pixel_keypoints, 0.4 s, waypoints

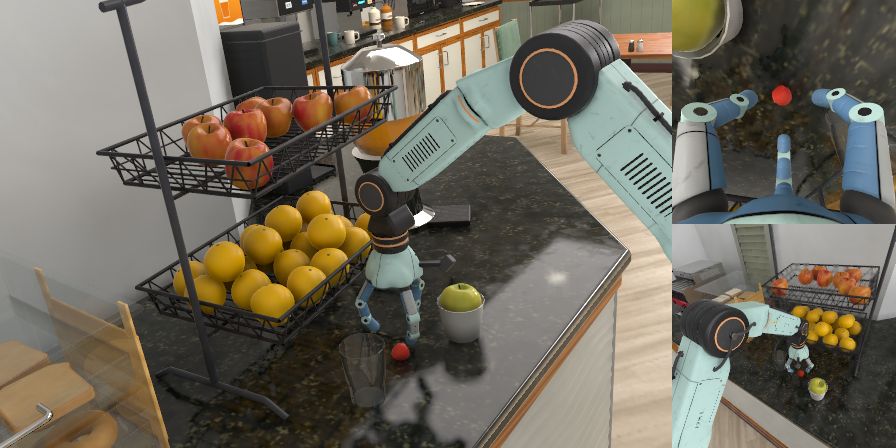R 110 173 1127, 13 91 39, -64 38 -67, 70, tips 0 -42 146, 38 22 147, -37 22 146. Camera 687, -13 -91 -39

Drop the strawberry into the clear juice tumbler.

R557586516575661509553691521t500508500i491495500m509495500
